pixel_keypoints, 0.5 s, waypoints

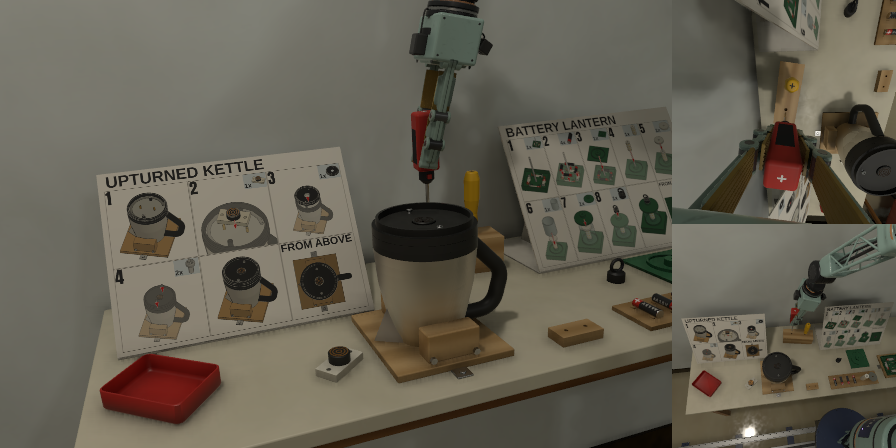R 168 -133 1049, -14 95 27, 14 29 -95, 41. Camera 1194, -7 -95 -29

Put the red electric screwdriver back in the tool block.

R604314507587405502595414511
